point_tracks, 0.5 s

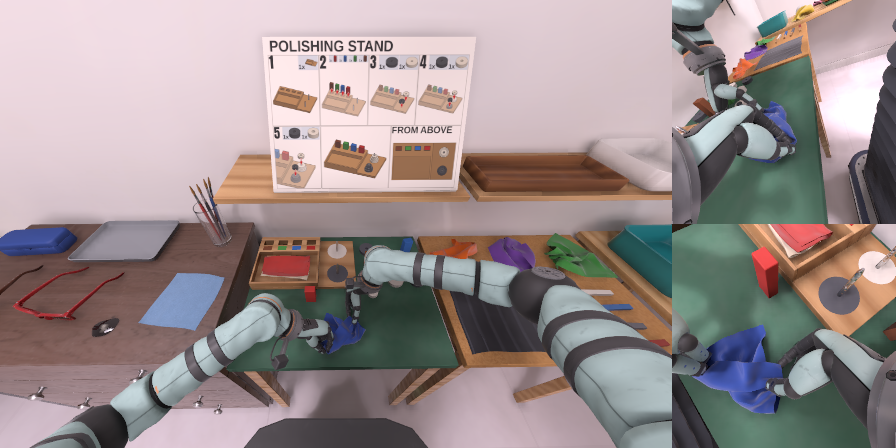R 43 260 626, -12 99 2, -33 -6 94, 12, tips 13 22 105, 13 56 105, 5 37 63. L -32 316 564, 17 88 44, -86 35 -37, 0, tips 13 -39 104, 13 -51 105, 6 -37 54. Base. Head 0 37. Camera 641, 0 -72 -69
0: (355.8, 273.6, 0.624)
1: (352.8, 318.7, 0.611)
2: (348.3, 313.6, 0.641)
3: (0.013, 0.022, 0.105)
4: (0.013, 0.056, 0.105)
5: (0.005, 0.037, 0.063)
10: (312.2, 315.2, 0.511)
11: (318.8, 351.0, 0.560)
12: (325.8, 346.6, 0.567)
13: (0.013, -0.039, 0.104)
14: (0.013, -0.051, 0.105)
15: (0.006, -0.037, 0.054)
base: (0.000, 0.000, 0.000)
head: (-0.002, 0.650)

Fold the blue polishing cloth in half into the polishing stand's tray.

0: (355.7, 273.9, 0.623)
1: (352.1, 318.3, 0.614)
2: (348.9, 314.7, 0.635)
3: (0.013, 0.029, 0.105)
4: (0.013, 0.050, 0.105)
10: (312.3, 315.2, 0.511)
11: (318.9, 350.9, 0.560)
12: (325.9, 346.5, 0.567)
13: (0.013, -0.043, 0.103)
14: (0.013, -0.046, 0.104)
